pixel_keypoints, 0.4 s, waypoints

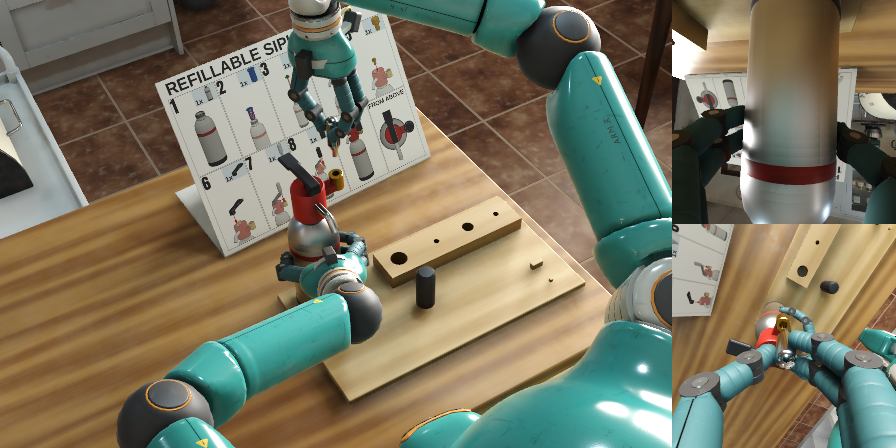R -7 -132 1184, 10 71 69, 86 30 -43, 8, tips 0 -14 145, 12 12 147, -12 10 146. L -25 40 1314, -20 -29 94, -96 23 -13, 64, tips 0 46 145, 12 -36 146, -12 -36 146. Base. Camera 1916, -6 -70 -71

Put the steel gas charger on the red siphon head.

R483239503487351501499357504t500508497i500493497m500495498 L498582500459547501504531499t500462490i500530492m500530492 B500500500
